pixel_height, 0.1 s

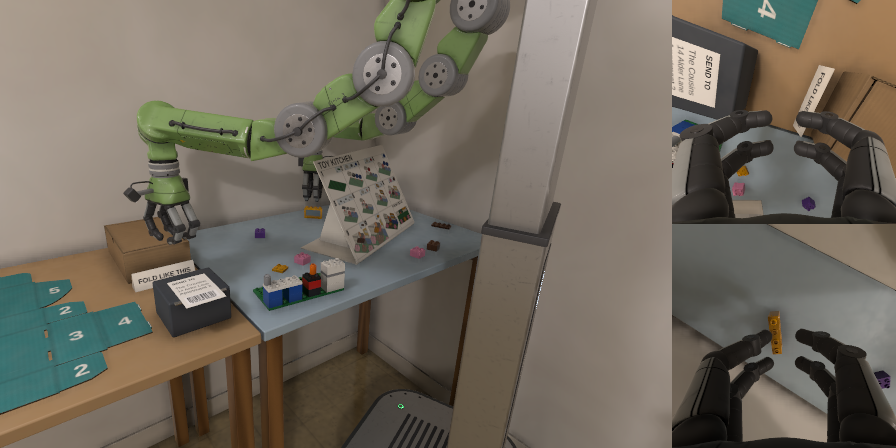R -68 381 1357, 0 100 -1, -16 -1 -99, 25, tips 18 -20 147, 18 21 146, -18 21 147, -18 -21 147. L -352 344 822, 1 100 0, -83 1 56, 23, tips 19 19 130, 18 -20 130, -18 -19 131, -18 19 131. Base. Camera 467, 1 34 94, 100 -3 0

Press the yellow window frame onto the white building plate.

R313195082501496500501t500500499i500500500m500500499r500500500 L172240123500500500499t500500500i500500500m500500500r500500499 B500500500
